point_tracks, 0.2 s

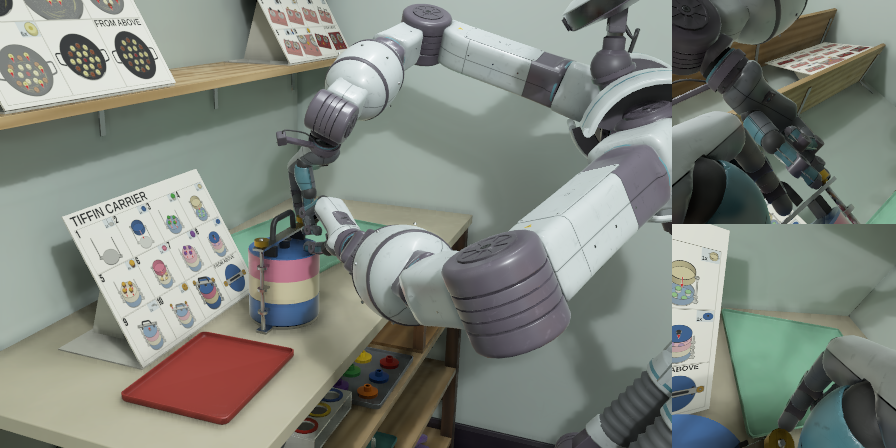R -68 -22 1556, -1 96 29, -31 -28 91, 14, tips 21 34 153, 24 83 154, 9 54 83. L -53 26 1462, -52 33 79, 19 94 -28, 3, tips 21 -41 153, 24 -75 155, 9 -54 93. Base. Camera 635, 1 -96 -29
0: (303.1, 156.8, 1.521)
1: (305.2, 214.7, 1.540)
2: (300.8, 210.4, 1.572)
3: (0.021, 0.034, 0.153)
4: (0.024, 0.083, 0.154)
5: (0.009, 0.054, 0.083)
10: (340.0, 215.5, 1.368)
11: (309.2, 241.6, 1.459)
12: (307.1, 230.6, 1.466)
13: (0.021, -0.041, 0.153)
14: (0.024, -0.075, 0.155)
15: (0.009, -0.054, 0.093)
base: (0.000, 0.000, 0.000)

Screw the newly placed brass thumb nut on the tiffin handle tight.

0: (302.5, 157.2, 1.522)
1: (304.8, 215.3, 1.540)
2: (300.0, 210.5, 1.574)
3: (0.021, 0.030, 0.153)
4: (0.023, 0.085, 0.154)
5: (0.009, 0.054, 0.087)
10: (339.5, 218.5, 1.370)
11: (309.7, 248.5, 1.459)
12: (306.1, 229.6, 1.470)
13: (0.022, -0.024, 0.156)
14: (0.023, -0.075, 0.155)
15: (0.008, -0.054, 0.093)
